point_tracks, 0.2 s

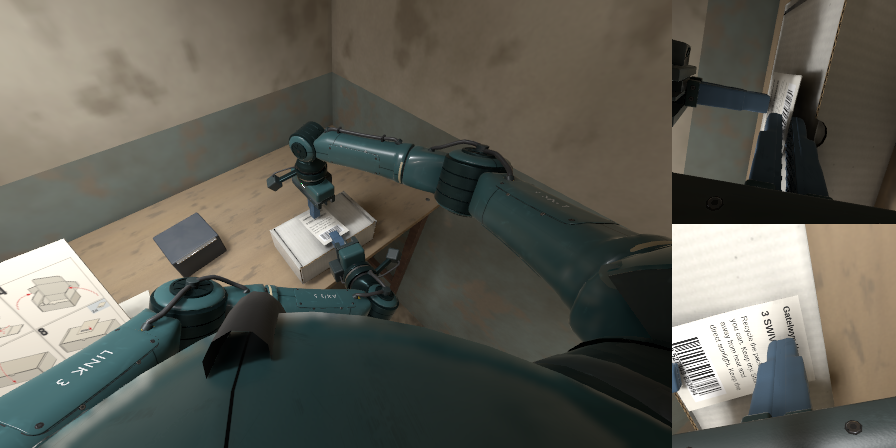R -54 -29 689, 0 63 78, -60 -62 50, 0. L -2 34 643, -37 -55 75, 14 76 63, 5. Base. Camera 614, 0 -63 -78
0: (310.8, 175.6, 0.595)
1: (316.2, 213.8, 0.684)
2: (311.7, 209.1, 0.693)
10: (355.8, 271.7, 0.553)
11: (335.1, 241.1, 0.651)
12: (333.6, 233.3, 0.635)
base: (0.000, 0.000, 0.000)

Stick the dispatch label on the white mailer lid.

0: (311.2, 179.1, 0.603)
1: (316.5, 216.5, 0.691)
2: (312.0, 211.8, 0.701)
10: (356.5, 272.4, 0.549)
11: (335.9, 242.2, 0.649)
12: (334.0, 232.8, 0.629)
